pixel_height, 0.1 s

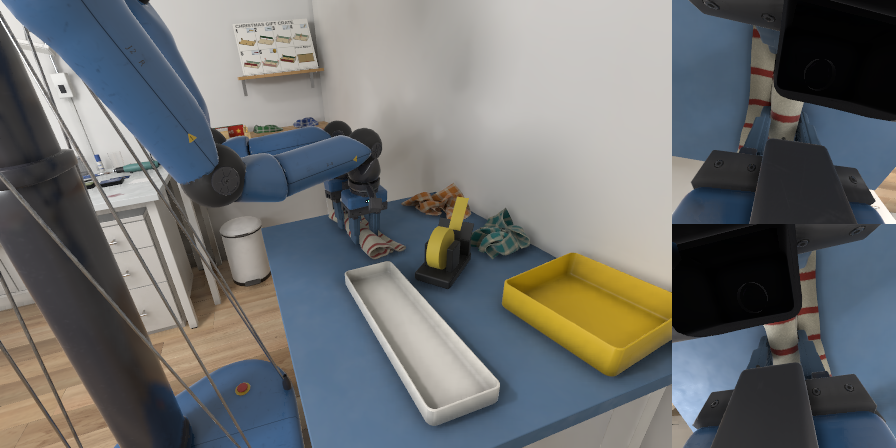R 32 379 735, -5 99 13, 93 0 36, 38. L -1 380 822, 5 99 -13, -93 0 -36, 37. Base. Camera 397, -4 42 91, 100 10 0

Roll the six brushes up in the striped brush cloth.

R364234018500500500496 L349221017500500500496 B500500500
